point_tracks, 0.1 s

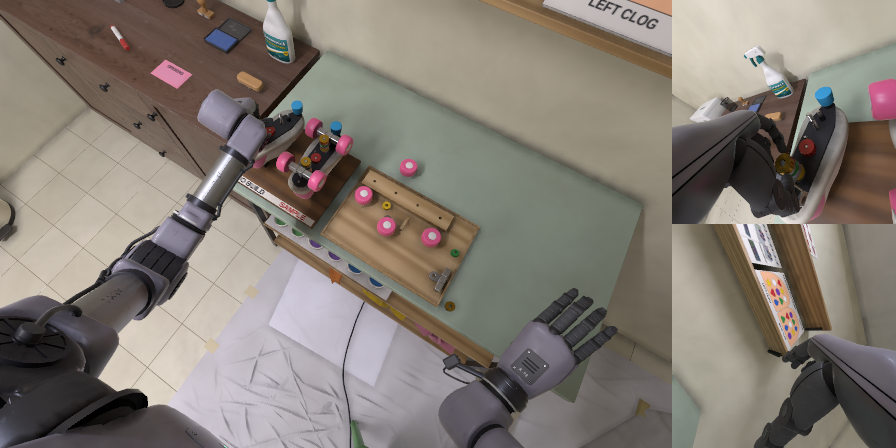R 368 165 547, 82 -18 54, 18 -82 -54, 96, tips 15 -12 123, 26 105 124, 5 106 125, -16 106 122, -40 102 103. L -211 -237 855, 2 37 93, 10 93 -37, 17, tips 15 -25 108, 23 -69 110, 5 -44 74, -11 -40 66, -27 -38 59. Base. Head 33 69. Camera 869, 0 -36 -93
0: (520.2, 351.1, 0.482)
1: (539.4, 344.4, 0.578)
2: (577.7, 298.3, 0.516)
3: (0.015, -0.012, 0.123)
4: (0.026, 0.105, 0.124)
5: (0.005, 0.106, 0.125)
6: (-0.016, 0.106, 0.122)
7: (-0.040, 0.102, 0.103)
10: (240.5, 98.3, 0.744)
11: (253.7, 137.4, 0.849)
12: (253.5, 125.7, 0.862)
13: (0.015, -0.025, 0.108)
14: (0.023, -0.069, 0.110)
15: (0.005, -0.044, 0.074)
16: (-0.011, -0.040, 0.066)
17: (-0.027, -0.038, 0.059)
base: (0.000, 0.000, 0.000)
head: (0.575, 1.201)

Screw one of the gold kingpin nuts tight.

0: (520.4, 351.1, 0.482)
1: (539.5, 344.4, 0.578)
2: (577.7, 298.3, 0.516)
10: (241.1, 98.9, 0.744)
11: (256.4, 137.1, 0.850)
12: (250.3, 126.9, 0.862)
13: (0.015, -0.024, 0.108)
17: (-0.027, -0.038, 0.060)
head: (0.572, 1.200)
